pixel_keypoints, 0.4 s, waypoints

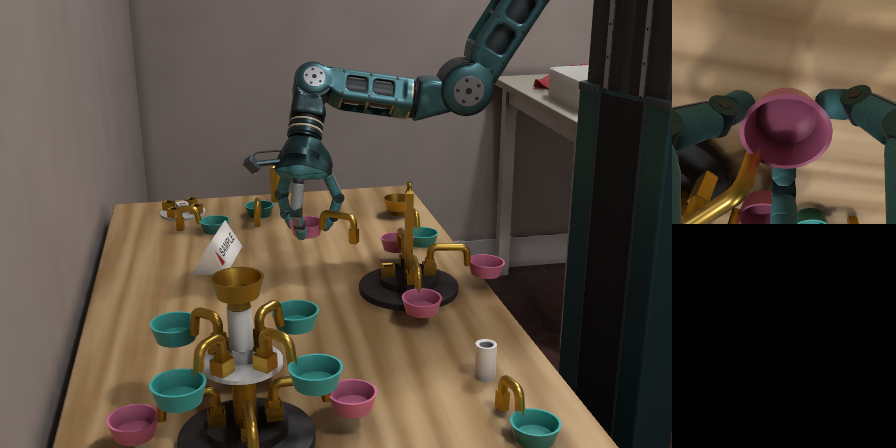R -52 2 1529, 2 94 35, 22 -34 91, 47, tips 0 -31 152, 28 16 152, -28 16 152. Base. Camera 598, -2 -94 -34

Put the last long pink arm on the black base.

R486422435492536439484519432t500515495i482488493m518488493 B500500500
